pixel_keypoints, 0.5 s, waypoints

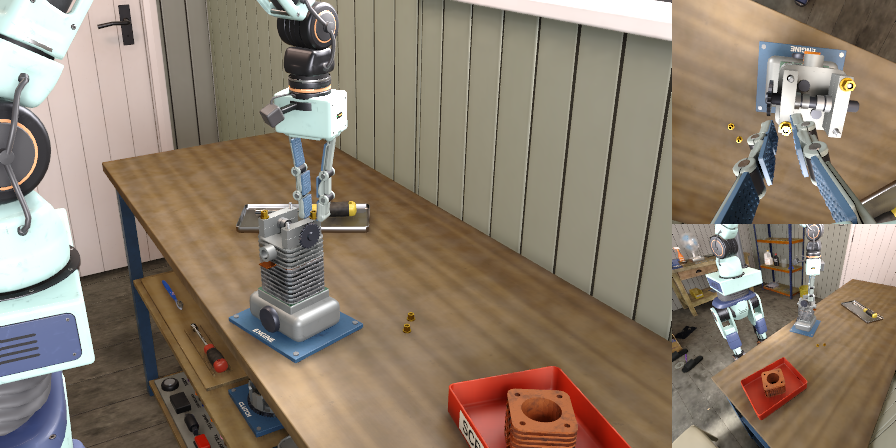R -35 -30 1183, 2 91 41, -90 -17 41, 19. Base. Camera 680, -3 -91 -41

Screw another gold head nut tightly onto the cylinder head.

R481341492494454495474450489 B500500500
